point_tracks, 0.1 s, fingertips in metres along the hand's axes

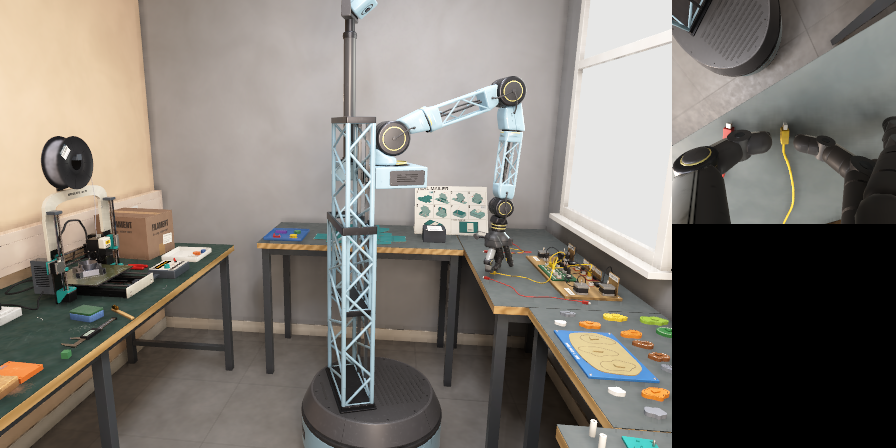R 676 200 1977, -5 98 19, 65 -11 75, 25, tips 0 -27 158, 30 123 157, 0 22 160, -30 124 157. Base. Camera 635, 0 -98 -21
0: (495.6, 242.5, 1.954)
1: (490.2, 270.6, 1.960)
2: (494.3, 268.6, 1.994)
3 thumb: (0.000, -0.027, 0.158)
4 index: (0.030, 0.123, 0.157)
5 middle: (0.000, 0.022, 0.160)
6 ring: (-0.030, 0.124, 0.157)
base: (0.000, 0.000, 0.000)

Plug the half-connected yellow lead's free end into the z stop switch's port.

0: (495.4, 244.6, 1.956)
1: (490.5, 272.5, 1.965)
2: (493.8, 270.8, 1.993)
3 thumb: (0.000, -0.022, 0.158)
4 index: (0.030, 0.125, 0.157)
5 middle: (0.000, 0.019, 0.160)
6 ring: (-0.030, 0.125, 0.157)
